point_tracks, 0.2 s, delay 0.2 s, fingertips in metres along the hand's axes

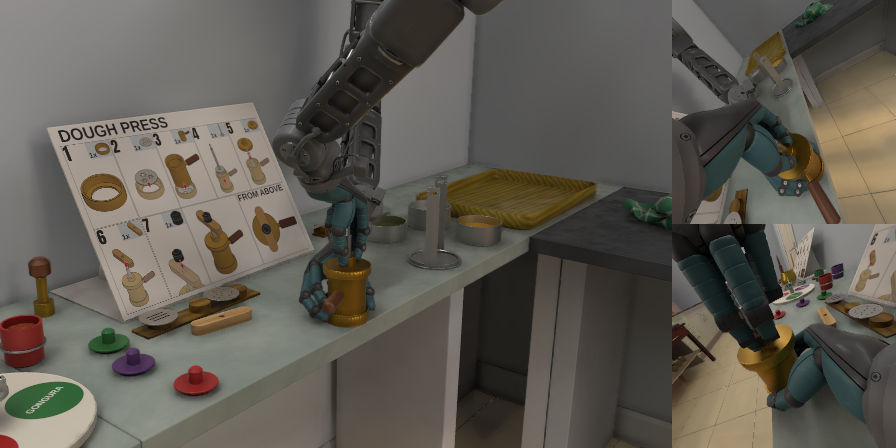R 17 127 1122, 35 76 -54, -90 11 -43, 57, tips 16 9 125, 23 79 125, 6 85 125, -10 43 56. L 18 46 1100, 0 96 27, -43 24 -87, 17, tips 17 -30 124, 24 -61 125, 5 -61 124, -11 -43 55. Base. Camera 1215, 1 -96 -28
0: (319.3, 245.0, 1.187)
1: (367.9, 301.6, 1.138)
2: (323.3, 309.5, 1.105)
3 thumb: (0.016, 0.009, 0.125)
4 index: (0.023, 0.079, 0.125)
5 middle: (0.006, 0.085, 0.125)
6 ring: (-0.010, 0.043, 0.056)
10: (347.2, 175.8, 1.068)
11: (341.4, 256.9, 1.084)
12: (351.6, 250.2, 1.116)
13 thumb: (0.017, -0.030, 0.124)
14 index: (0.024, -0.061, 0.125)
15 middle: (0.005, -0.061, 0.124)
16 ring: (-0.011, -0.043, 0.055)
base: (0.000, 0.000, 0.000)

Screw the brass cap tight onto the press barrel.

0: (318.2, 245.0, 1.187)
1: (362.8, 302.1, 1.136)
2: (326.8, 308.7, 1.109)
3 thumb: (0.019, 0.038, 0.121)
4 index: (0.022, 0.071, 0.124)
5 middle: (0.006, 0.068, 0.122)
10: (346.7, 177.1, 1.068)
11: (338.9, 255.2, 1.098)
12: (352.9, 254.3, 1.103)
13 thumb: (0.016, -0.055, 0.115)
14 index: (0.022, -0.047, 0.120)
15 middle: (0.006, -0.054, 0.121)
